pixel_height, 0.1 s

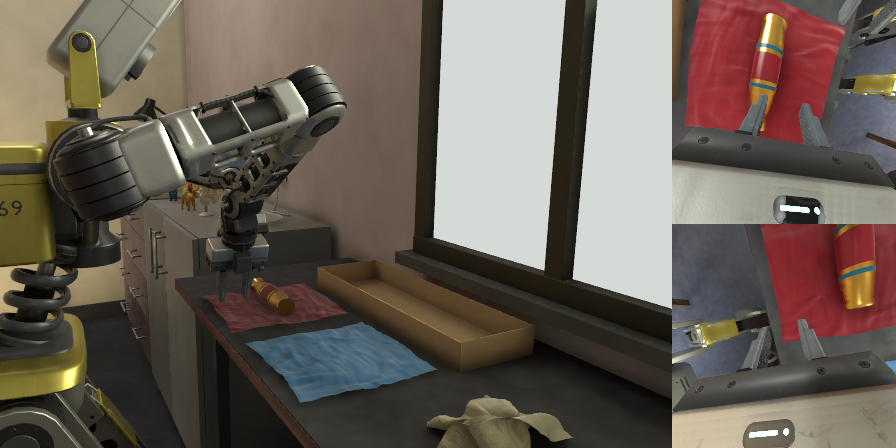R -204 340 1069, -15 94 30, 89 0 46, 38. L -198 330 1233, 21 90 -39, -89 0 -46, 45. Base. Camera 414, 0 18 98, 100 -1 0

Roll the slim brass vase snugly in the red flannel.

R231296063 L227270074506501504493 B500500500
